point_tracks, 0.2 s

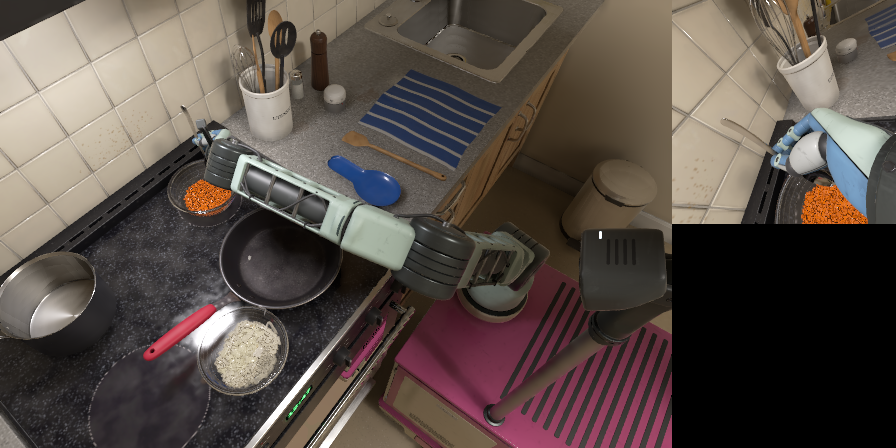R -311 -193 1013, -85 -10 52, 50 -48 72, 0, tips 12 32 104, 17 43 105, 4 44 105, -10 44 102, -23 41 92. Camera 857, 0 -57 -82
0: (237.3, 138.8, 0.950)
1: (195.9, 140.4, 1.006)
2: (202.2, 137.4, 1.020)
3: (0.012, 0.032, 0.104)
4: (0.017, 0.043, 0.105)
5: (0.004, 0.044, 0.105)
6: (-0.010, 0.044, 0.102)
7: (-0.023, 0.041, 0.092)

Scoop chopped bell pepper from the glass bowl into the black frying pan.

0: (238.9, 141.7, 0.962)
1: (196.9, 143.2, 1.015)
2: (203.2, 140.6, 1.030)
3: (0.014, 0.047, 0.099)
4: (0.017, 0.033, 0.101)
5: (0.004, 0.042, 0.104)
6: (-0.010, 0.042, 0.101)
